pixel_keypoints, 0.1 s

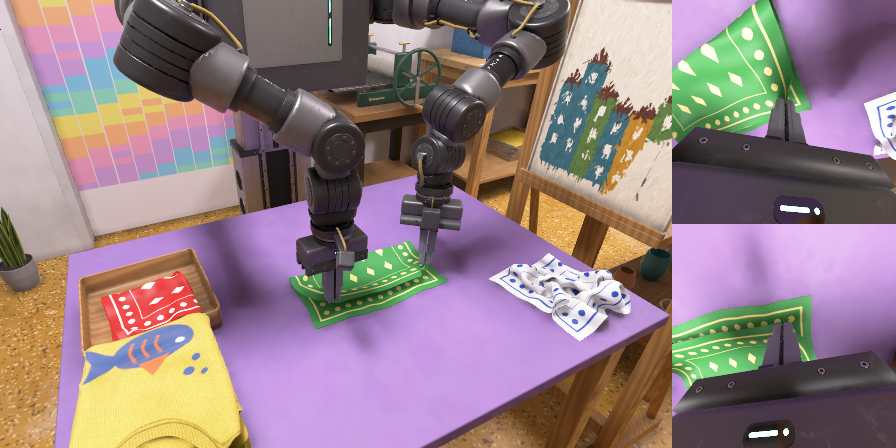R -6 123 746, 0 85 52, -89 23 -39, 2. L 178 66 838, -3 93 37, 97 12 -20, 2. Base. Camera 1335, 0 -85 -52

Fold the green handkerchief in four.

R499534496503615494495619497 L598475497595561497587559496 B500500500
